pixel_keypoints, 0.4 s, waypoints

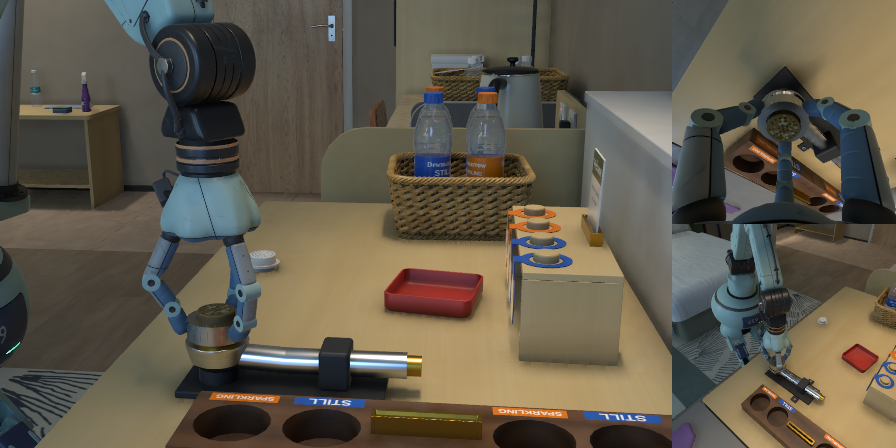R -120 94 858, 1 97 25, 98 -6 17, 51, tips 0 -33 146, 28 16 146, -29 19 146. Base. Camera 1179, -1 -97 -25

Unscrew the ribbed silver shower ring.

R372462496362650475395624517t500539479i455475465m544470465 B499500500
